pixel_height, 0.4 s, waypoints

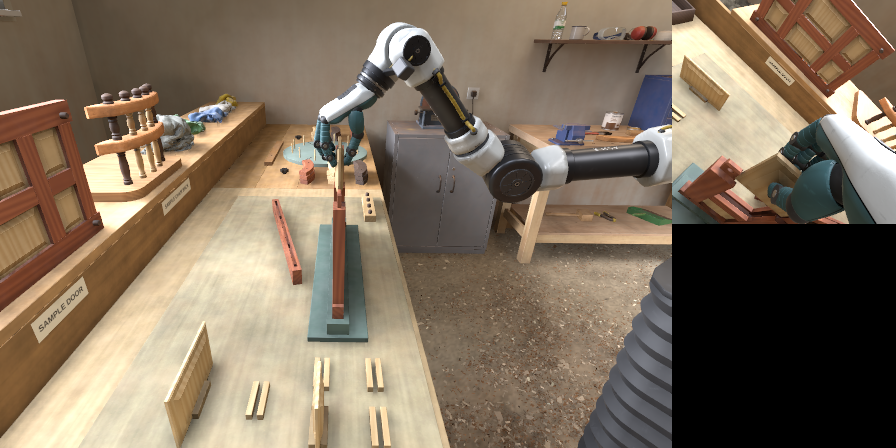R 9 211 709, 0 100 2, -99 0 -12, 10, tips 15 35 124, 22 60 125, 3 60 125, -12 58 121, -27 57 109. Base. Camera 598, 0 44 90, 100 -1 0

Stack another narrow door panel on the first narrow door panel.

R339163376500500500490t501519493i499488495m500495498r500497499l500500500 B500500500
